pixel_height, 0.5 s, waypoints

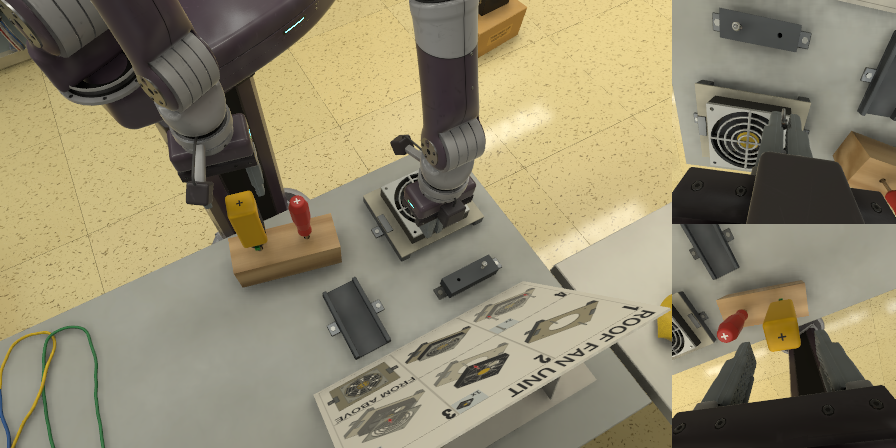R -173 559 352, 0 100 -1, -97 0 -25, 64. L 125 708 365, 0 100 -2, -89 0 -45, 8. Base. Camera 821, -4 88 46, 100 5 0

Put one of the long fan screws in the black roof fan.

R231189262 L417216104501500500493 B501500500
